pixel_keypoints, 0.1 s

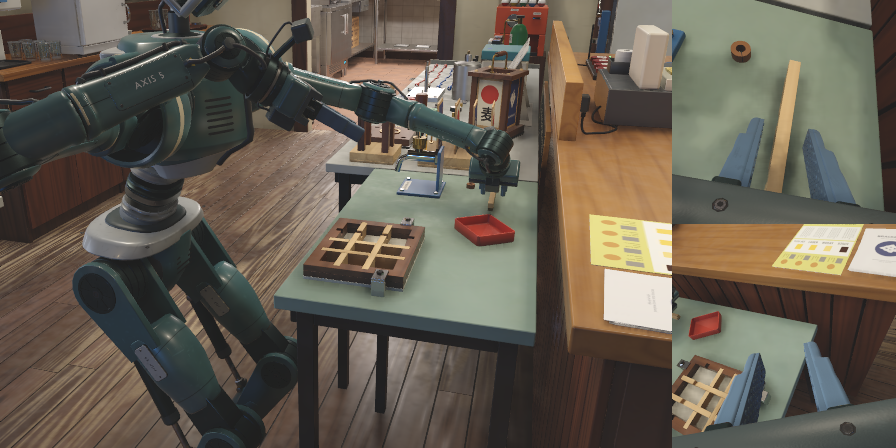R 20 -137 942, 83 42 38, 24 35 -90, 36. L 383 -83 1605, 19 39 90, 96 11 -26, 36. Base. Camera 552, 0 -93 -37

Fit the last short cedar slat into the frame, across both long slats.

R441294500 L655417501667453501643450501
